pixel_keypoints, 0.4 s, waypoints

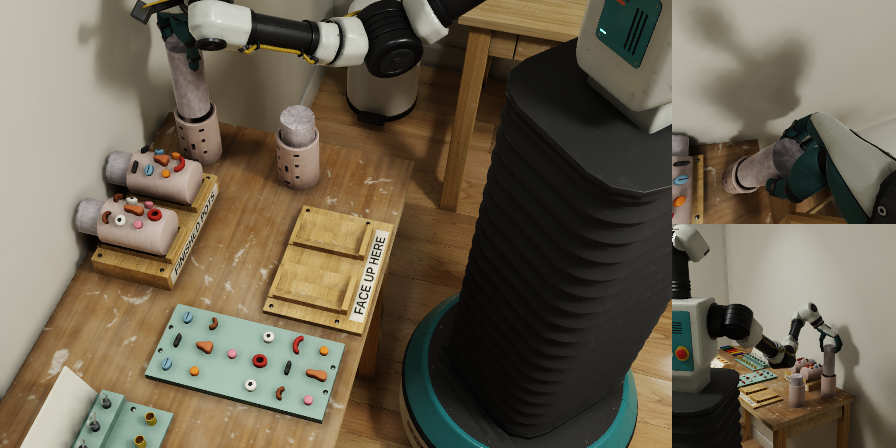R -255 -287 1328, -1 62 79, -58 -64 50, 50, tips 15 12 125, 21 77 126, 3 78 126, -12 70 122, -27 72 110. Base. Camera 1107, 1 -62 -78

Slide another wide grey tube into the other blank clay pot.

R342193533360292534344265528t501523497i499485498m500492498r500500500l500500500 B500500500
